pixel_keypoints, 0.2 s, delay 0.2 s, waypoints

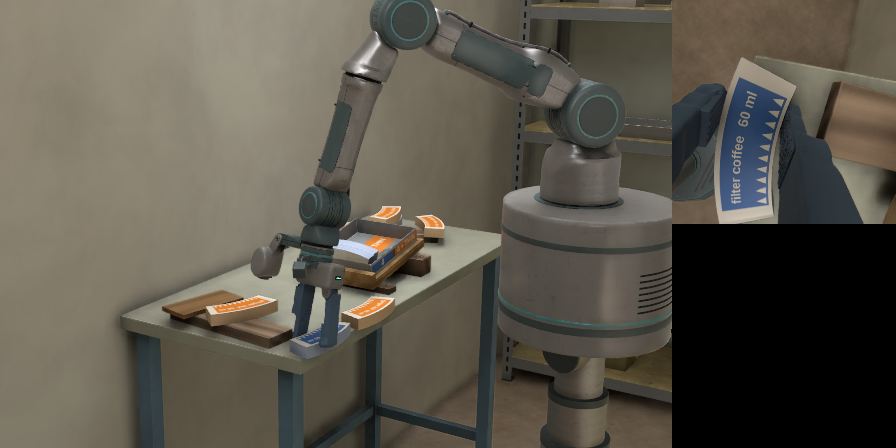R -64 213 1909, -18 98 4, -78 -16 60, 53. Camera 704, 1 -97 -25

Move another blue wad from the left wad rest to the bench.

R476575500481675499450660501
